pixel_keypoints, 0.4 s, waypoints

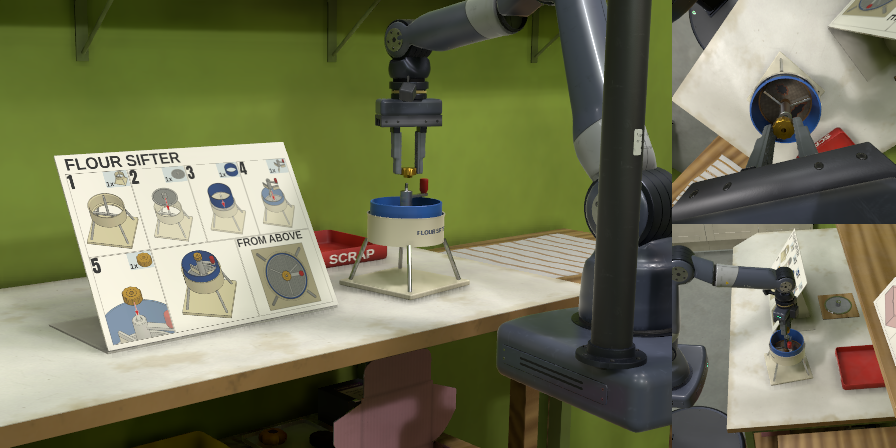R 128 -102 1774, 0 99 17, -98 3 -20, 29. Base. Camera 408, 1 -99 -16

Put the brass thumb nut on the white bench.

R574296495579397492567397499 B500500500
